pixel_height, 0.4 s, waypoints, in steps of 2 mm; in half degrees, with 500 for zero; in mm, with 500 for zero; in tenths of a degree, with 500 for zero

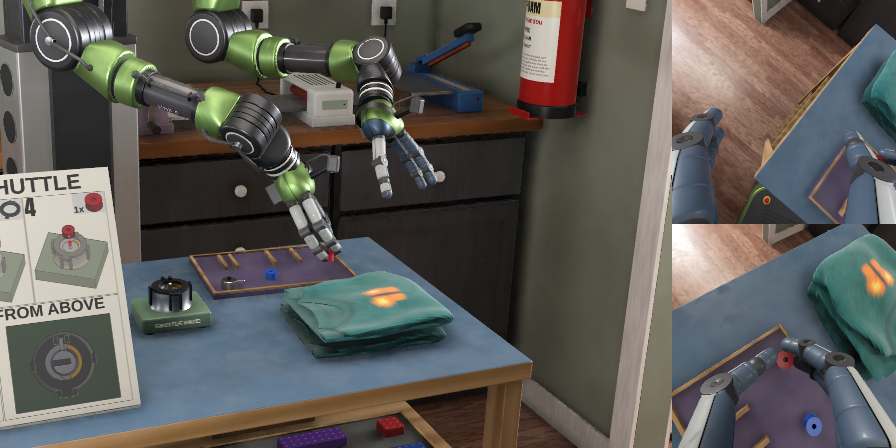R 9 581 1602, 50 82 -28, -19 -21 -96, 9, tips 0 -15 145, 12 6 146, -12 17 147. L 139 514 1748, 41 84 -35, -52 -10 -85, 126, tips 0 75 145, 12 -74 147, -12 -74 147. Base. Camera 1497, 1 32 95, 100 -3 0

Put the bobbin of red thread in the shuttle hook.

R276228484510515495491t500503499i500501500m500494498 L405183492
